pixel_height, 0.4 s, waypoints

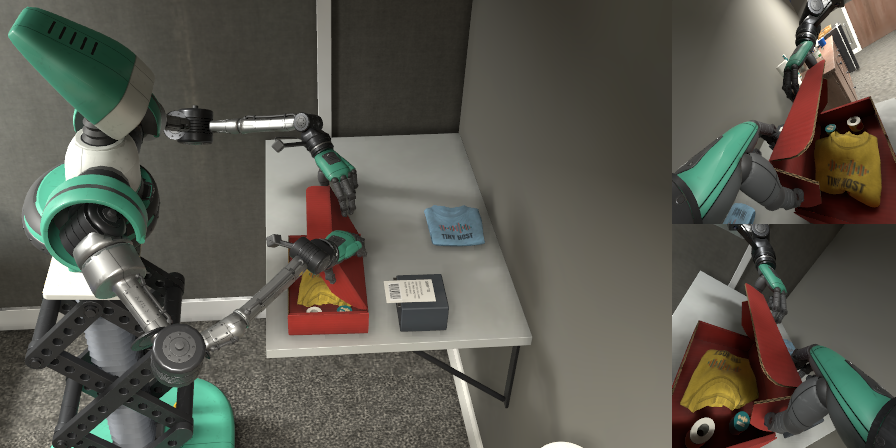R 11 1203 1419, 15 94 29, 44 -33 83, 67, tips 15 6 124, 21 88 126, 4 87 125, -12 88 122, -27 86 110. L 6 1200 1632, 18 94 -28, -51 33 79, 67, tips 16 -6 124, 24 -87 126, 6 -88 126, -10 -40 66, -21 -39 60. Base. Camera 1381, 0 61 79, 100 0 0

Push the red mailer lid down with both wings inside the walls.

R340263178501501501485t503505500i500499500m500500500r500500500l499503499 L337206180499499499486t503495500i500500500m500500500r500499499l500499502 B500500500
